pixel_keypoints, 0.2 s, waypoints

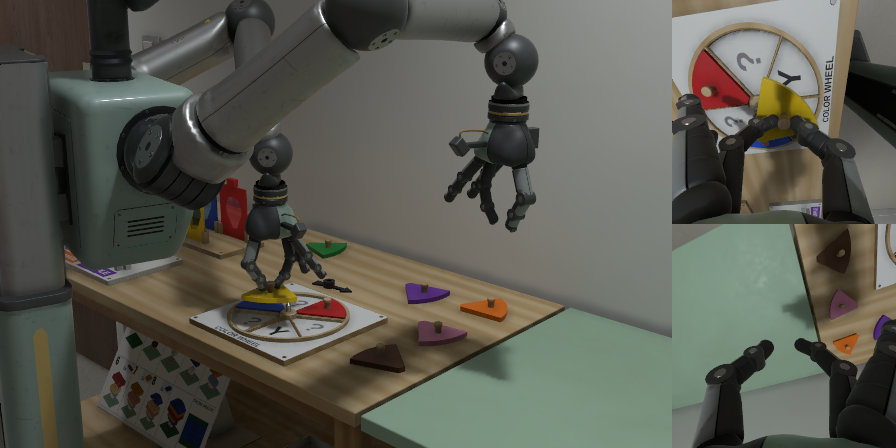R 252 -11 1370, 0 96 29, -51 -25 83, 24, tips 0 -21 145, 23 102 130, 0 20 147, -23 102 130. L -117 101 1615, -2 95 30, -83 15 -54, 10, tips 0 15 145, 23 -94 137, 0 -13 147, -23 -87 140. Base. Camera 664, 0 -96 -29

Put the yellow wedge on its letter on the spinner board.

R669371500674493500655482500t500499499i500500499m500500500r500500499 L438509484433608487443605482t500494498i500500499m500510497r500500500 B500500500
